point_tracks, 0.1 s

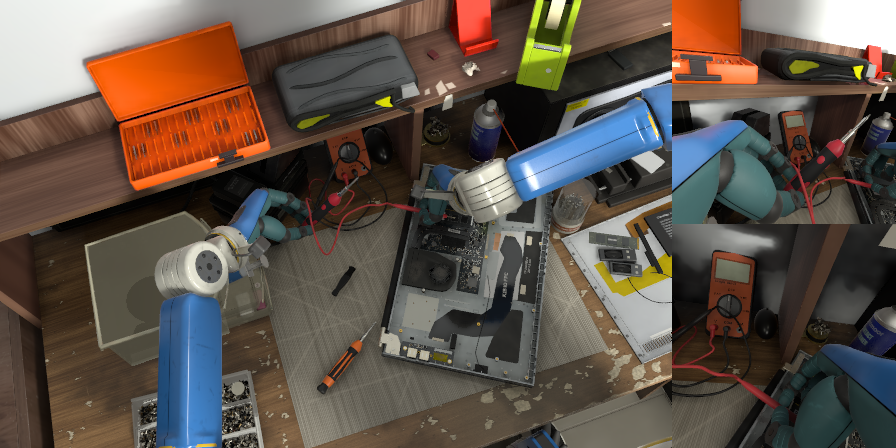R 146 -19 1092, -34 57 75, 16 -75 64, 0, tips 18 36 107, 19 52 108, 7 45 62. L -48 -3 988, 77 16 62, 21 85 -48, 10, tips 15 -33 124, 21 -59 125, 3 -58 126. Camera 990, -7 -48 -87
0: (455.4, 167.0, 1.002)
1: (420.9, 216.3, 1.085)
2: (421.7, 207.5, 1.098)
3: (0.018, 0.036, 0.107)
4: (0.019, 0.052, 0.108)
5: (0.007, 0.045, 0.062)
10: (235.8, 207.3, 0.914)
11: (305.4, 229.4, 0.981)
12: (301.7, 212.5, 0.995)
13: (0.015, -0.033, 0.124)
14: (0.021, -0.059, 0.125)
15: (0.003, -0.058, 0.126)

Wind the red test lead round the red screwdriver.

0: (433.3, 158.0, 1.005)
1: (396.7, 204.4, 1.090)
2: (398.4, 195.8, 1.102)
3: (0.019, 0.048, 0.099)
4: (0.022, 0.040, 0.099)
5: (0.007, 0.045, 0.063)
10: (246.1, 221.8, 0.921)
11: (311.7, 242.8, 0.993)
12: (309.5, 231.6, 1.003)
13: (0.018, -0.055, 0.116)
14: (0.020, -0.044, 0.119)
15: (0.004, -0.050, 0.122)
